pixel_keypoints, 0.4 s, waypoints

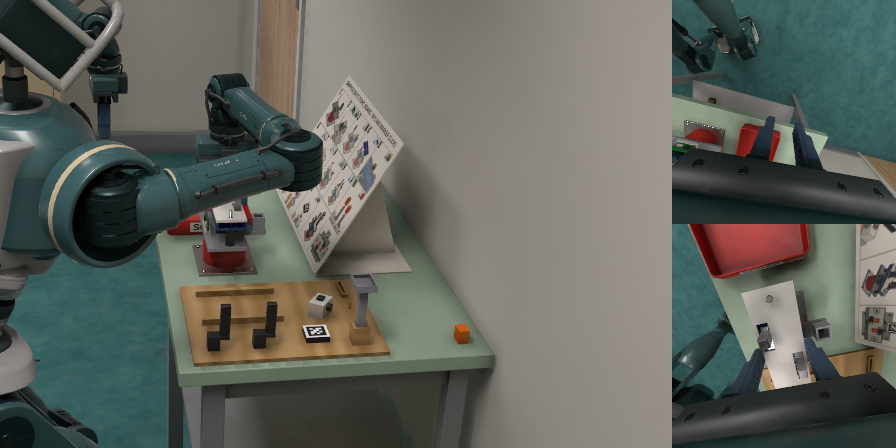R -205 -47 2024, -6 91 40, 97 -3 23, 56. L -456 -186 2133, -8 91 41, -27 -42 87, 26. Base. Camera 930, 7 -91 -41

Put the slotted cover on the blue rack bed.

R391371499373462501407460499 L268270500 B500500500
